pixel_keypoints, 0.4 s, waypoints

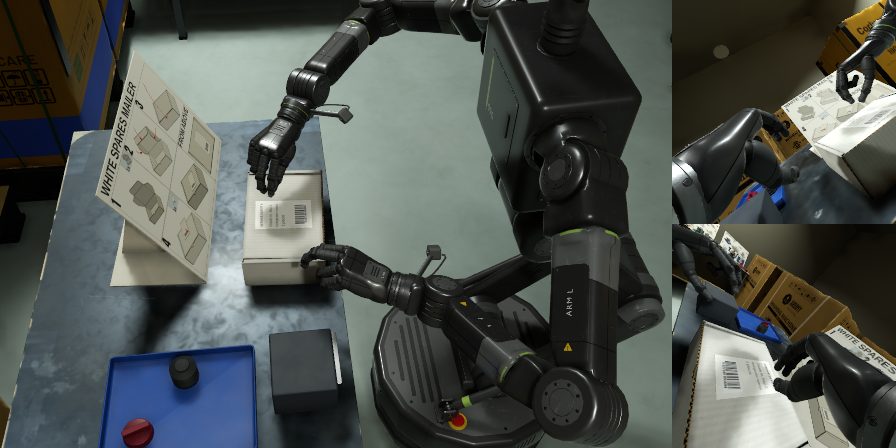R -132 -73 1347, -24 90 36, -40 25 -88, 8, tips 15 35 124, 24 58 126, 6 57 126, -10 40 66, -22 39 60. L -29 86 1199, -78 18 60, 55 67 50, 50, tips 15 -15 124, 23 -79 126, 6 -80 125, -10 -40 66, -22 -39 59. Base. Camera 1852, 0 -65 -76

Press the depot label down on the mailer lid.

R441394501431475498426479503t500501500i500499500m500499500r500500500l501500500 L537555500493587499473553501t500500500i500500500m500500500r500500499l500500500
